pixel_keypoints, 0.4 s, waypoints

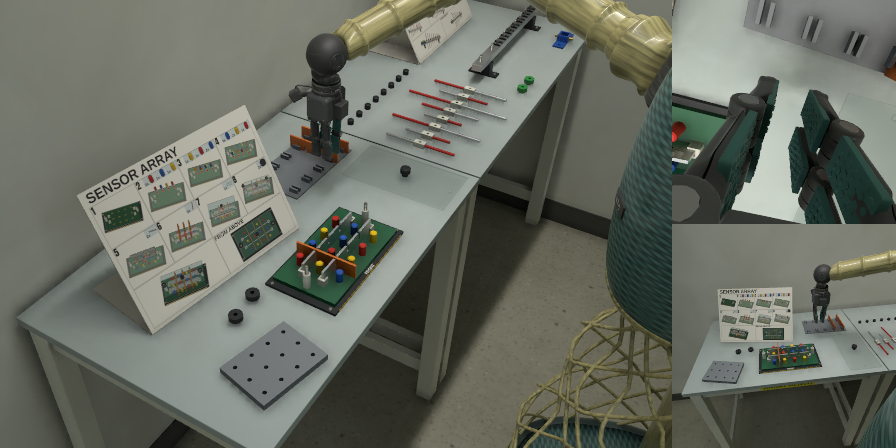R -24 -176 1663, -2 77 63, 53 -53 66, 21. Camera 1058, 1 -77 -64

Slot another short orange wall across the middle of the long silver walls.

R486283561481354559491343558
